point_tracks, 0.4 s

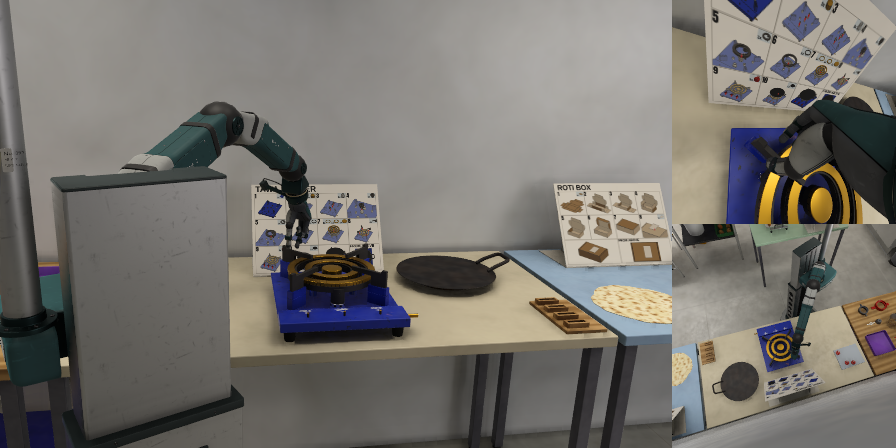R -123 56 1696, -22 98 1, 47 10 88, 17, tips 15 24 124, 15 69 126, 6 43 74. Base. Camera 1464, 3 -97 -26
0: (301.4, 201.8, 1.694)
1: (289.1, 241.8, 1.679)
2: (295.8, 242.7, 1.712)
3: (0.015, 0.024, 0.124)
4: (0.015, 0.069, 0.126)
5: (0.006, 0.043, 0.074)
base: (0.000, 0.000, 0.000)

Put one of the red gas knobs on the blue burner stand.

0: (278.3, 183.7, 1.690)
1: (268.3, 224.3, 1.677)
2: (274.5, 224.8, 1.711)
3: (0.015, 0.025, 0.124)
4: (0.016, 0.069, 0.126)
5: (0.006, 0.044, 0.074)
